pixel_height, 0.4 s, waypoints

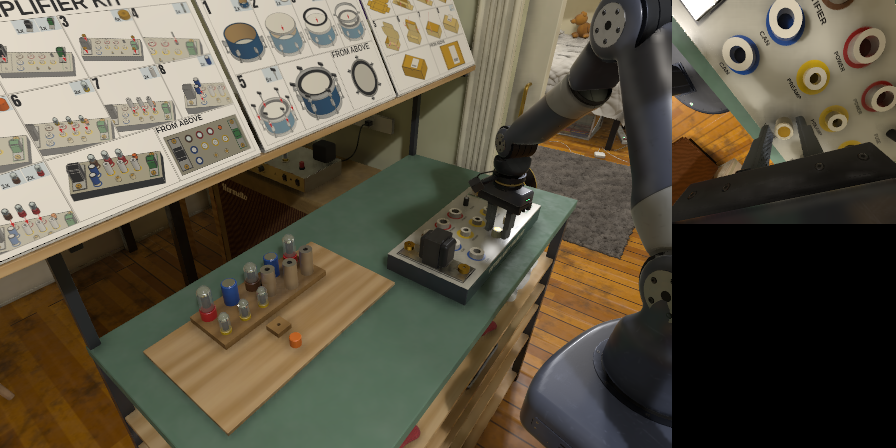R 376 574 863, 1 100 0, -57 0 82, 35. Base. Camera 647, -1 54 84, 100 2 0

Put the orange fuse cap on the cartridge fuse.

R496215114499500500500 B500500500
